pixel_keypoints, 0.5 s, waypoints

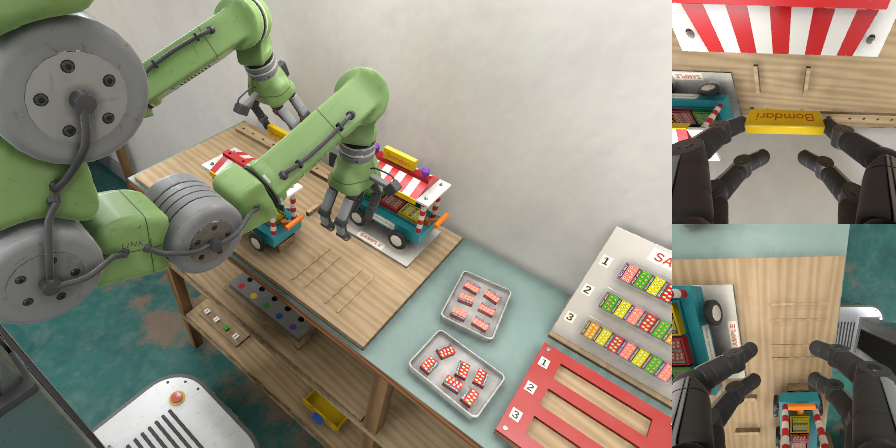R 27 -8 828, -5 72 69, -64 51 -57, 51, tips 19 -33 146, 18 33 147, -18 34 147, -18 -33 147. L -105 -210 943, 19 50 85, -77 -46 44, 71, tips 18 44 147, 18 -43 147, -18 -22 145, -18 23 145. Base. Camera 732, 4 -72 -69

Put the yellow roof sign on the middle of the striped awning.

R518416500523480498502506502t500500500i500500500m500500500r500500500 L397308421407365428434387432t500493500i500511499m500492501r500507502 B500501500
